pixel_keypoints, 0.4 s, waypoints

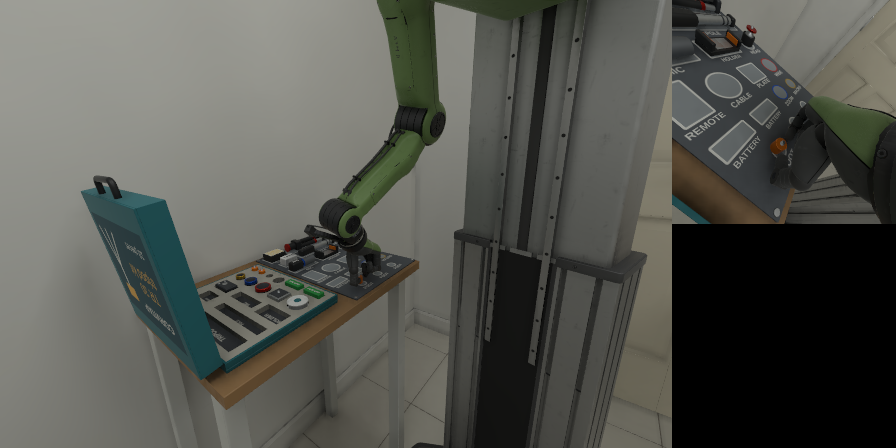R 67 144 760, 8 96 28, 53 -28 80, 14, tips 17 27 106, 17 68 108, 6 44 72, -10 41 64. Base. Camera 1159, -6 -96 -27

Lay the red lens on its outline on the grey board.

R523510496521583492530573500t500500500i500500500m500500501r500500502 B500500500
